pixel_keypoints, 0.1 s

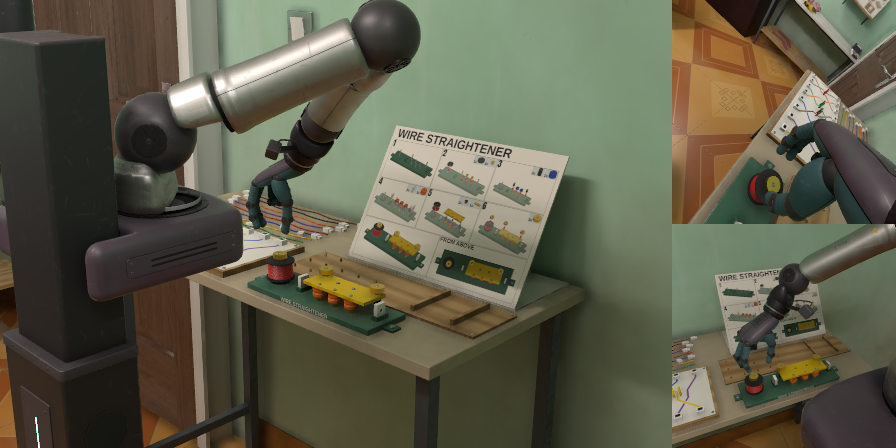R -120 0 1679, 0 95 30, -78 -18 59, 47, tips 14 16 125, 24 77 126, 6 78 125, -10 40 66, -22 39 59. Base. Camera 632, 0 -95 -30

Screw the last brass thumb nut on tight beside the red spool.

R426376475442474481412469470t500500500i500500500r500500500l500500500 B500500500
